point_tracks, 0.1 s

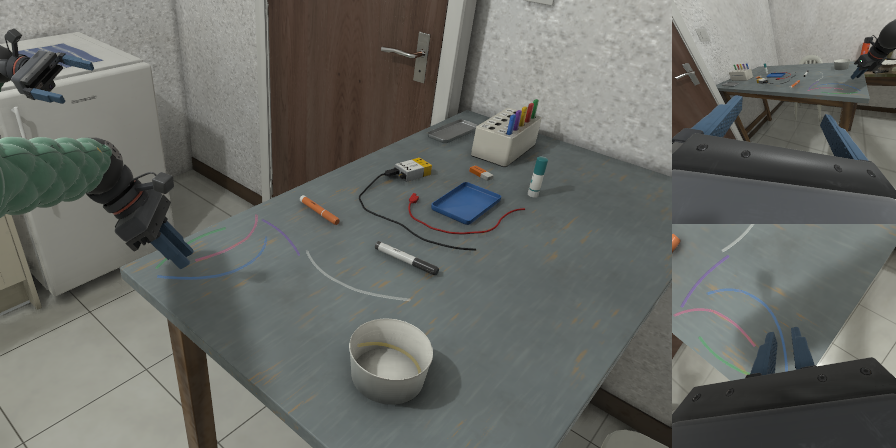R -265 55 954, 53 69 48, 2 56 -83, 22. L -609 -330 1276, 95 25 -17, -30 78 -55, 110. Camera 636, 4 -84 -54
0: (132.6, 205.3, 0.896)
1: (184.3, 247.3, 0.971)
2: (179.4, 261.8, 0.937)
10: (28.1, 70.3, 1.297)
11: (56.2, 98.8, 1.240)
12: (87.8, 63.2, 1.312)

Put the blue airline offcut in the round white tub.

0: (125.1, 203.9, 0.907)
1: (176.8, 246.5, 0.980)
2: (171.2, 260.5, 0.945)
10: (28.1, 70.4, 1.297)
11: (56.2, 98.9, 1.240)
12: (87.8, 63.2, 1.312)
